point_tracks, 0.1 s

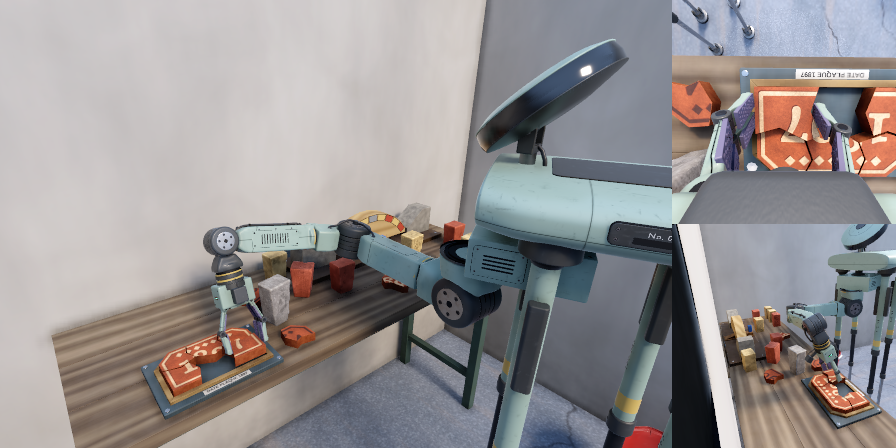R -218 280 947, 21 97 7, -78 22 -59, 74. Base. Camera 657, 1 -93 -36
0: (232.4, 291.6, 0.938)
1: (261.4, 332.3, 0.975)
2: (225.7, 347.5, 0.919)
base: (0.000, 0.000, 0.000)

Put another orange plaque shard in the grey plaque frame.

0: (232.5, 294.1, 0.941)
1: (259.7, 335.4, 0.975)
2: (227.6, 349.2, 0.925)
